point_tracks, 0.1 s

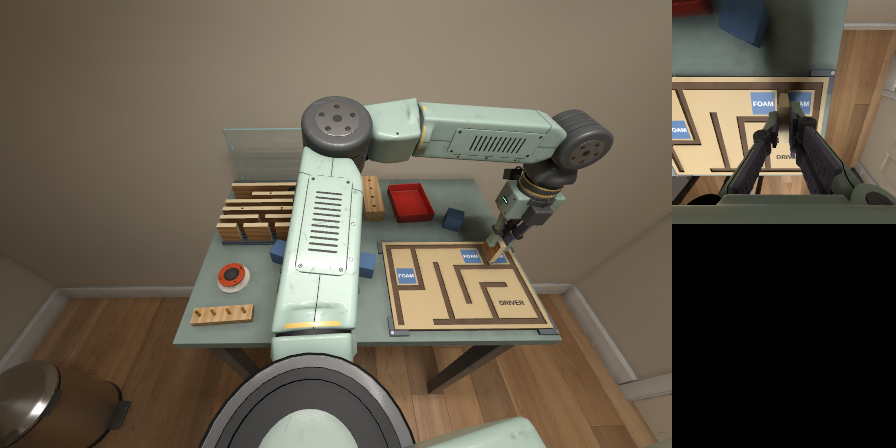R 361 35 587, 0 66 75, 100 -1 0, 11. Base. Head -14 49. Camera 543, 0 -66 -75
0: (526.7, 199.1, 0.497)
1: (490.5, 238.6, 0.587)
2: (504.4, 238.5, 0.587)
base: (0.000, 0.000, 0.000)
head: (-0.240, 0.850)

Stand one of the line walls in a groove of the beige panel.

0: (524.0, 200.7, 0.501)
1: (490.8, 239.6, 0.591)
2: (499.8, 239.5, 0.591)
head: (-0.239, 0.850)
